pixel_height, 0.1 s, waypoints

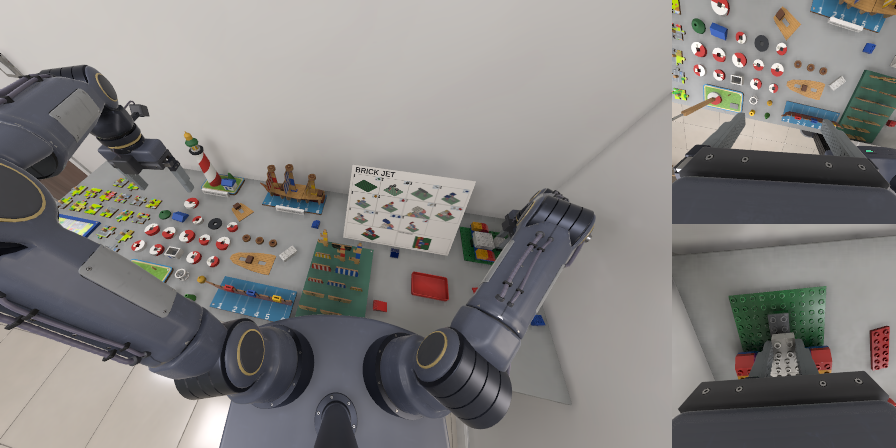R 630 738 428, 0 100 0, -19 0 -98, 31. L -428 408 396, 0 100 0, 100 0 -6, 110. Base. Camera 806, 0 83 56, 100 0 0

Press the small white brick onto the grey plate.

R501239069500500500470 L164184397500500500500 B500500500
